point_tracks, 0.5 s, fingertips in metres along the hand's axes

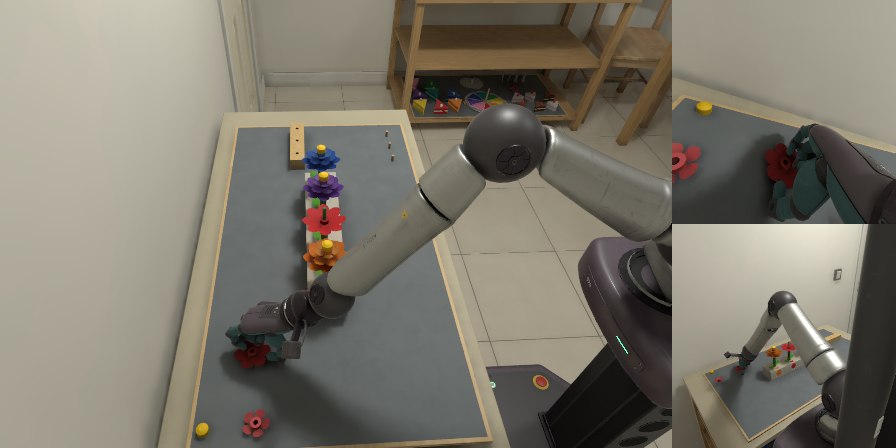R -152 250 875, -17 78 61, -94 -31 13, 25, tips 16 19 107, 16 75 108, 7 43 74, -10 40 66, -22 39 60. Base. Camera 819, 2 -70 -72
0: (259.9, 312.2, 0.802)
1: (266.6, 357.5, 0.872)
2: (244.8, 349.4, 0.878)
3 thumb: (0.016, 0.019, 0.107)
4 index: (0.016, 0.075, 0.108)
5 middle: (0.007, 0.043, 0.074)
6 ring: (-0.010, 0.040, 0.066)
7 little: (-0.022, 0.039, 0.060)
base: (0.000, 0.000, 0.000)

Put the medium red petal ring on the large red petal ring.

0: (260.6, 314.3, 0.807)
1: (266.1, 358.9, 0.877)
2: (246.6, 351.6, 0.883)
3 thumb: (0.017, 0.024, 0.106)
4 index: (0.017, 0.070, 0.108)
5 middle: (0.007, 0.044, 0.074)
6 ring: (-0.010, 0.040, 0.065)
7 little: (-0.021, 0.039, 0.060)
